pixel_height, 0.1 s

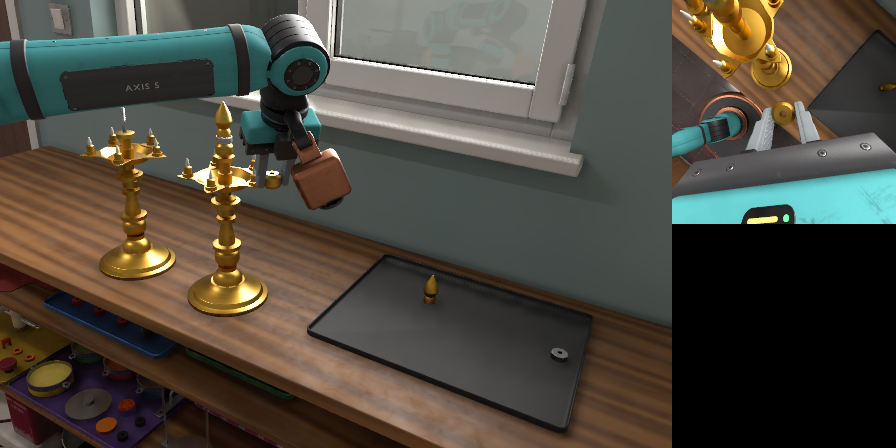R -84 320 849, -15 92 37, 92 -1 39, 30. Base. Camera 622, 2 42 91, 100 -6 0

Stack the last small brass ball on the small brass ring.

R233156326500508501470 B500500500
